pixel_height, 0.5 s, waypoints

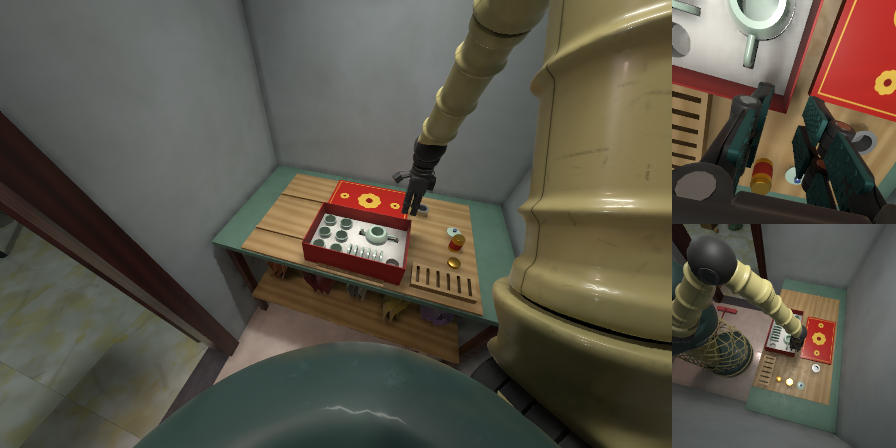R 266 540 597, 0 100 1, 31 -1 95, 30. Base. Head -14 47. Camera 732, 0 73 69, 100 0 0

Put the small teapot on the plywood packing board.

R397230113499500500500 B500500500 E501500
